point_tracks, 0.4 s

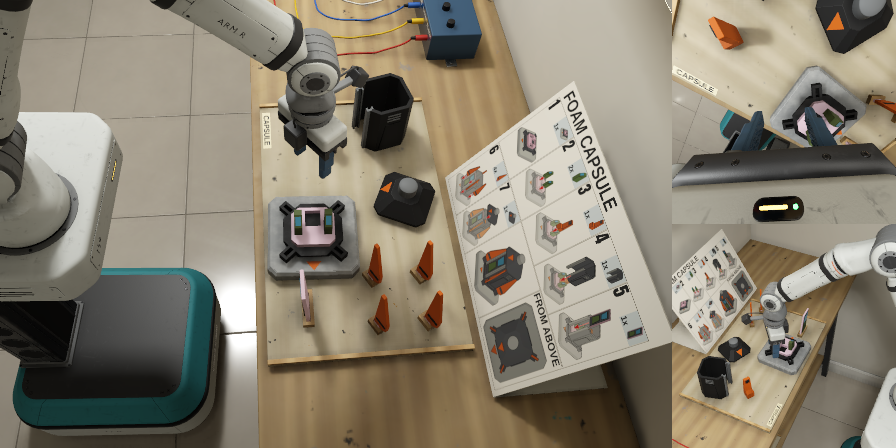R -40 -110 947, -3 47 88, 68 66 -33, 53. Base. Camera 911, 4 -48 -87
0: (311.0, 111.8, 0.842)
1: (297.2, 144.7, 0.959)
2: (326.0, 171.4, 0.936)
base: (0.000, 0.000, 0.000)

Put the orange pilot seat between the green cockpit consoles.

0: (322.5, 76.4, 0.878)
1: (320.7, 109.2, 1.001)
2: (321.7, 142.1, 0.965)
